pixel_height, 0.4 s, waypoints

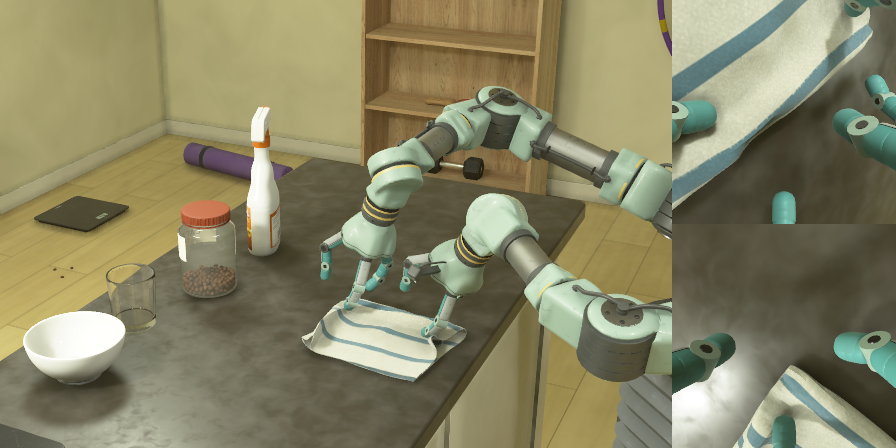R 21 799 1611, -31 94 15, 83 35 -44, 75, tips 0 -45 147, 40 23 146, -40 23 146. L 152 795 1542, -37 81 45, -76 -54 35, 83, tips 0 45 147, 50 -28 143, -40 -23 146. Camera 833, 0 39 92, 100 0 0

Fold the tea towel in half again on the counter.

R352251094500500500499t500500500i500500500m500500500 L440280095501500500494t500499500i491503503m500500500
